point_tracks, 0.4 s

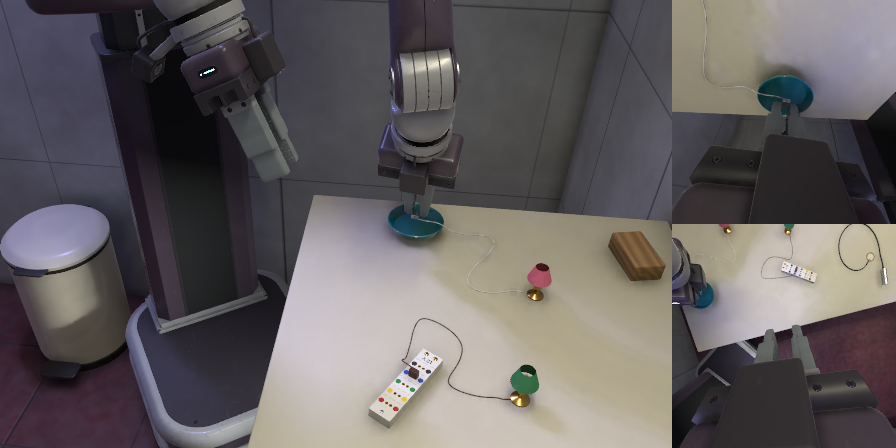R -59 -63 647, 40 84 36, -19 46 -87, 23. L 110 -29 880, 7 55 83, -96 -19 22, 9. Camera 551, 1 -79 -61
0: (219.3, 44.6, 0.604)
1: (281.2, 151.5, 0.666)
2: (269.4, 167.9, 0.629)
10: (420.0, 142.3, 0.781)
11: (406.3, 199.0, 0.883)
12: (427.8, 203.1, 0.877)

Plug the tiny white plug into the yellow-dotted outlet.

0: (214.7, 82.3, 0.611)
1: (292.2, 168.2, 0.680)
2: (289.4, 187.9, 0.644)
10: (422.1, 139.0, 0.749)
11: (402.0, 201.5, 0.847)
12: (416.3, 207.7, 0.842)
